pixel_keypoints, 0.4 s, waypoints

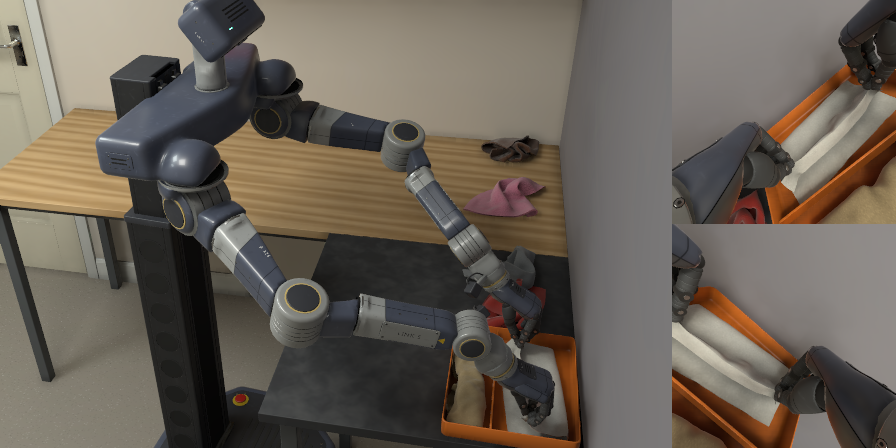R 365 350 1440, 8 82 57, 99 -3 -10, 0, tips 14 41 125, 18 49 125, 4 52 127, -13 47 122, -27 49 109. L 386 245 1601, 6 88 48, -94 -12 33, 0, tips 14 -46 124, 21 -50 126, 5 -48 126, -12 -47 122, -28 -49 109. Base. Camera 1129, -1 -84 -54

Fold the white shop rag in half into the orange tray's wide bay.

R691715506680781506691781507t502523490i501488495m500492496r500500500l500500500 L681609505671678506681680506t503482492i498513495m500507496r500499500l500500500 B500500500
